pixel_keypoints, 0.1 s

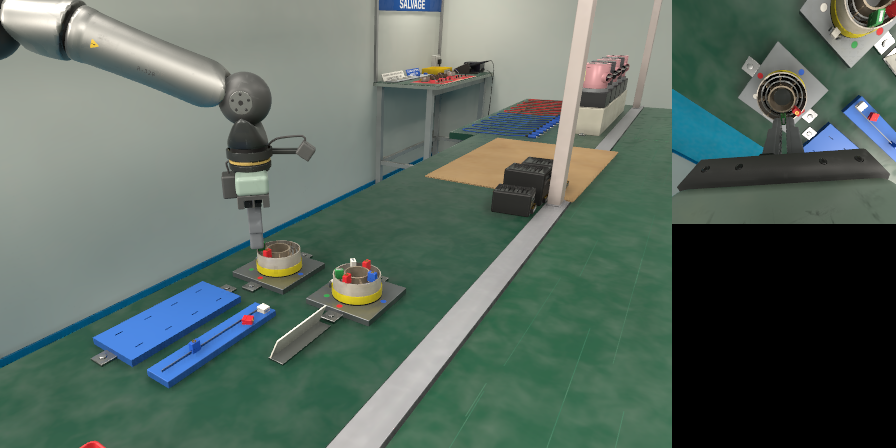R -129 25 805, 2 93 38, 18 37 -91, 6. Base. Camera 386, -1 -93 -37

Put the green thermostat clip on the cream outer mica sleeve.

R414420503420522499421529506 B500500500
